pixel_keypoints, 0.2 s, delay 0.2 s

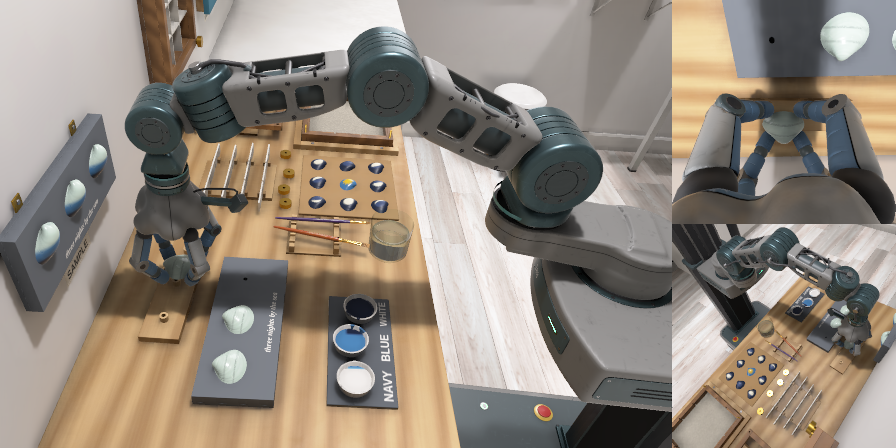R -247 65 846, -8 76 64, -72 40 -57, 42, tips 0 -31 157, 31 0 157, 0 30 157, -31 0 157. Base. Camera 670, 8 -76 -64

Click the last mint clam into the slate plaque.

R386464507402543502378563512t500505498i490500496m500490496r510500496
